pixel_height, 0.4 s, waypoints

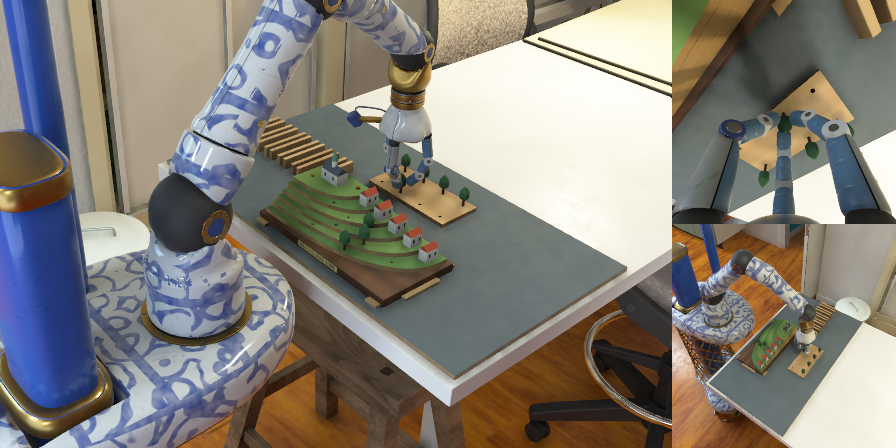R 150 815 1382, 1 100 1, 53 -1 85, 15, tips 0 -14 148, 14 8 148, -14 8 148. Base. Camera 864, 2 55 83, 100 -4 0

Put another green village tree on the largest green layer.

R401167072500500500485t500504497i494497496m505497496 B500500500
